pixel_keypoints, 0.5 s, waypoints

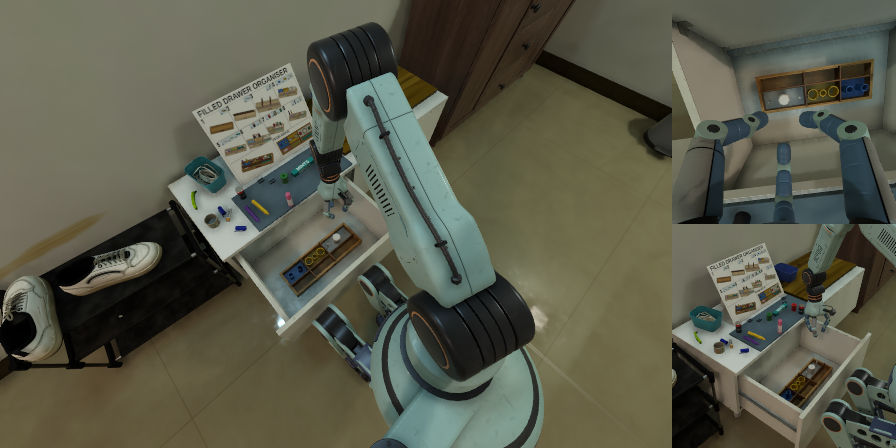R 0 -51 909, 11 60 79, -99 11 6, 42, tips 0 -29 146, 25 14 146, -25 14 146. Base. Camera 1051, 0 -46 -89

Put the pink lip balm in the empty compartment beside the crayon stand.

R475403400495446404473453405t500501500i500499500m500499500 B500500500
